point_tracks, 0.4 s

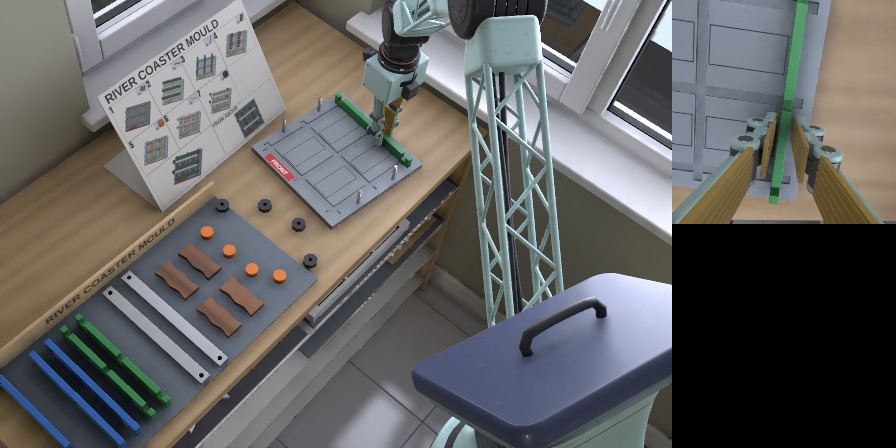R 109 -220 1895, -10 55 83, 74 -51 43, 21. Camera 2289, 9 -55 -83
0: (388.6, 96.4, 1.796)
1: (374.6, 134.8, 1.887)
2: (387.0, 126.9, 1.904)

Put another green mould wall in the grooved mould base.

0: (388.7, 95.8, 1.795)
1: (374.7, 134.4, 1.885)
2: (387.1, 126.5, 1.903)
